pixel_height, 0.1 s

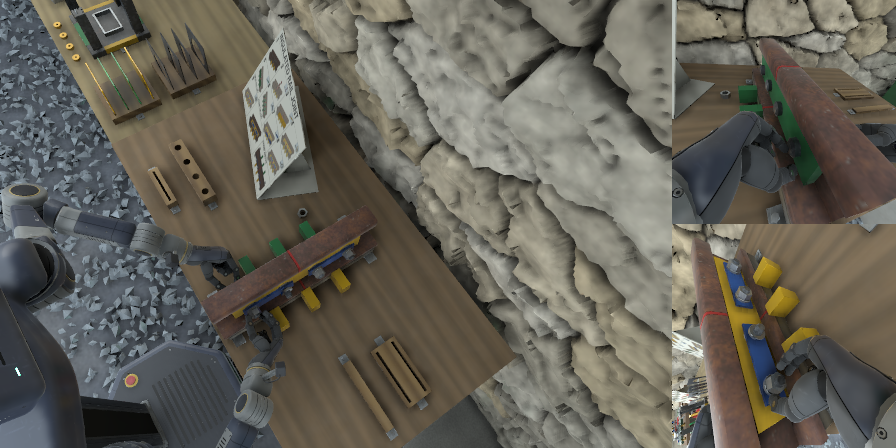R -126 1202 251, -48 8 87, 66 69 30, 36, tips 15 21 124, 24 72 125, 6 72 126, -10 40 66, -21 39 60. L -205 1197 341, 40 71 -59, -83 0 -56, 9, tips 15 -30 124, 15 -64 125, 6 -43 74, -10 -40 66, -21 -39 60. Base. Camera 1286, 6 91 40, 100 -7 0

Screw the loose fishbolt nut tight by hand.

R255315084503501496499t500500500i500500500m500500500l501500499 L229283089500500500501t500500500i500500500m500500500r500500500l500501499 B500500500
